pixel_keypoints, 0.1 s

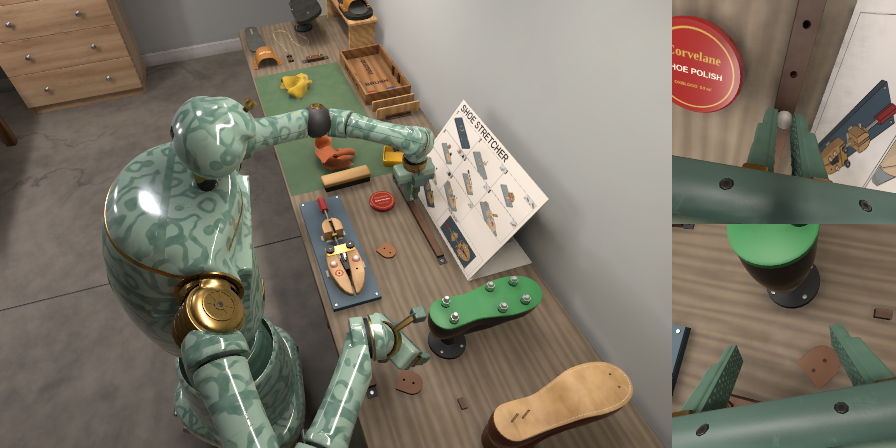R 156 253 960, 49 25 84, 62 57 -54, 84. L 228 -86 1362, 6 65 75, 96 -24 14, 14. Base. Camera 1015, -4 -66 -75

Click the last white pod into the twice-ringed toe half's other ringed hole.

R549671500 L576402481577447481570449483 B500500500
